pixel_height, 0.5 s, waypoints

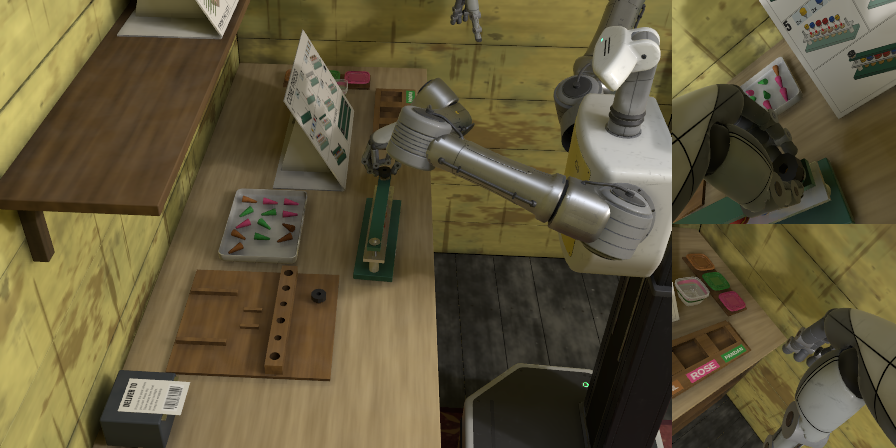R 343 858 1953, 0 100 0, -31 0 95, 104, tips 9 -10 133, 25 112 135, 7 113 135, -11 113 131. L 117 1067 1596, 0 100 -1, 100 0 -2, 26, tips 15 -30 134, 26 -70 135, 7 -73 135, -11 -44 69. Base. Camera 1189, 0 61 79, 100 0 0

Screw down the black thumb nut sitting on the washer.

R465027332500500500500 L384168121500627498484t501487497i499506499m500508498r500499494 B500500500
